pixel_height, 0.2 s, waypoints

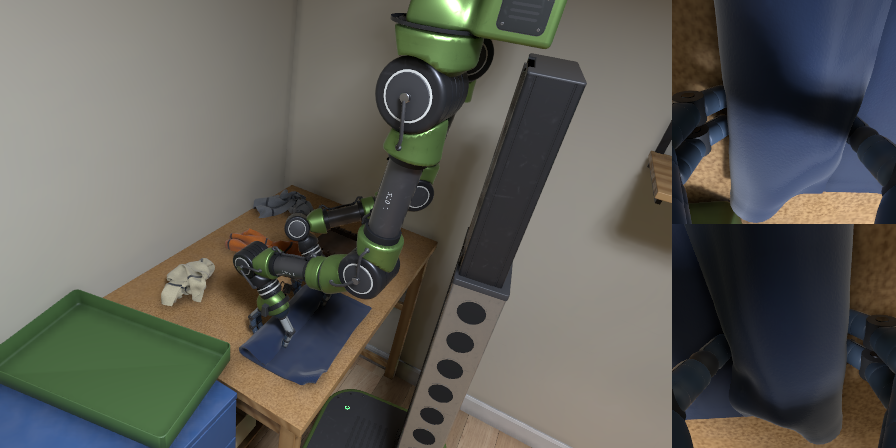R 39 918 1051, 0 100 0, -87 0 49, 72, tips 0 -44 145, 12 45 147, -12 46 147. L -61 918 877, 1 100 0, 87 -1 -50, 72, tips 0 45 146, 12 -44 147, -12 -44 147. Base. Camera 939, 7 52 85, 99 -13 0

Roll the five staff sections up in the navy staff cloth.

R311296020501500501529t500483499i500514499m500514499 L272334023501500502530t500516499i500485499m500484499 B500500500
